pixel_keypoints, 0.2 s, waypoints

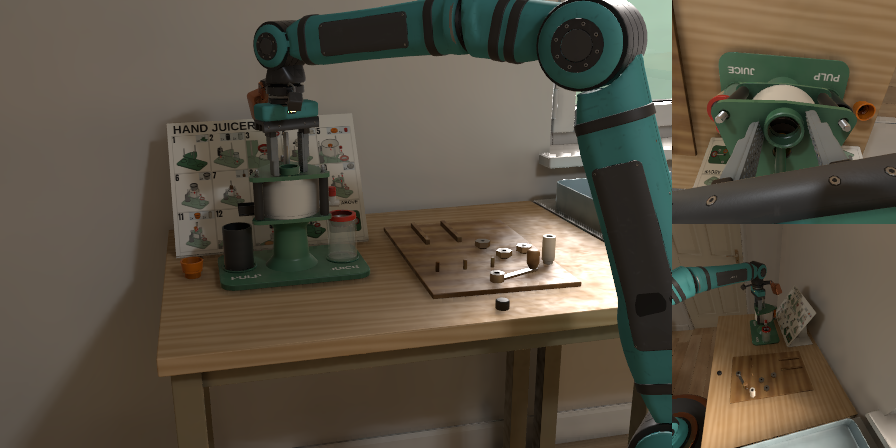R -88 -106 1363, 3 96 29, -88 16 -45, 49. Camera 505, -3 -96 -29

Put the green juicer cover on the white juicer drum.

R449309498470402499433410497
